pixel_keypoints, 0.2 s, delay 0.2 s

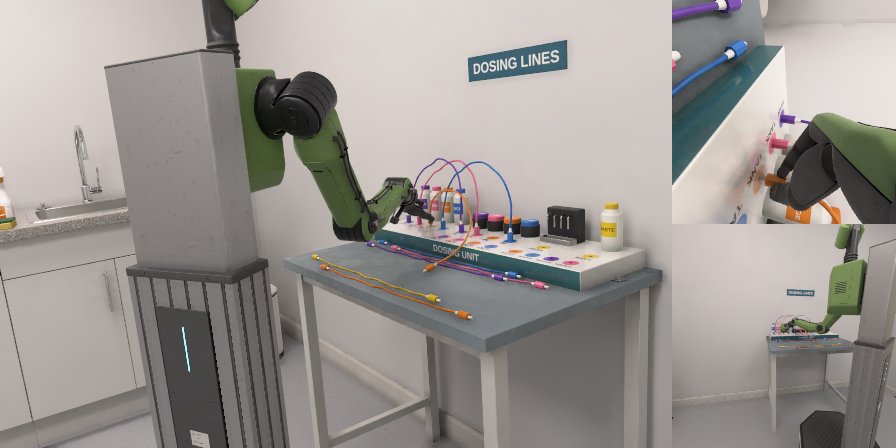R 284 -21 1741, 82 41 41, -37 -17 91, 3, tips 16 34 125, 16 58 126, 7 45 63, -10 43 56. Base. Camera 1220, -9 -98 -19

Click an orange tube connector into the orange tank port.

R561463500591488502589487497t502517494i503483494m500500499r500499500 B500500500
